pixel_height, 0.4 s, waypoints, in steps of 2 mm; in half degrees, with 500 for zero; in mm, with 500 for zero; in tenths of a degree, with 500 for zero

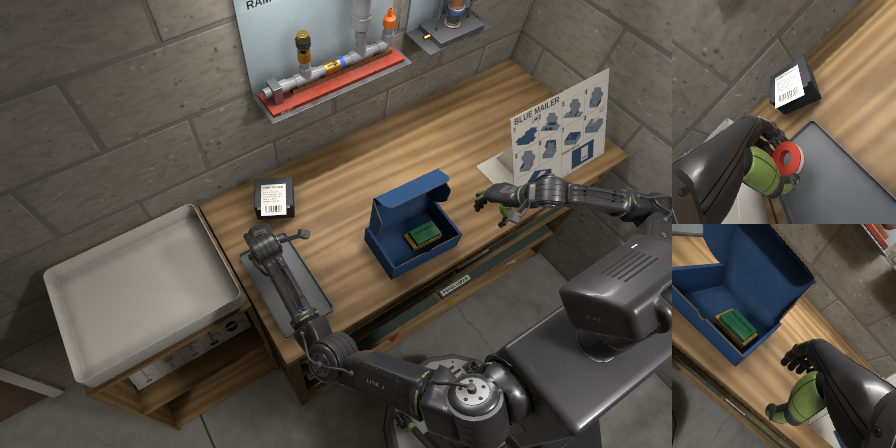R 444 1070 670, 4 100 -4, -66 6 75, 62, tips 15 8 124, 21 85 125, 4 85 125, -13 86 122, -27 88 109. L -186 1128 590, 0 100 -1, 38 -1 -93, 46, tips 15 -17 124, 21 -77 125, 4 -78 125, -12 -72 122, -27 -74 109. Base. Camera 1990, 0 86 51, 100 0 0

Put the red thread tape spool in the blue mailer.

R489214460t500500500i500500500m500500500r500500500l500500500 L290255448500500500486t501487498i500508499m500505499r500500500l500500500 B500500500
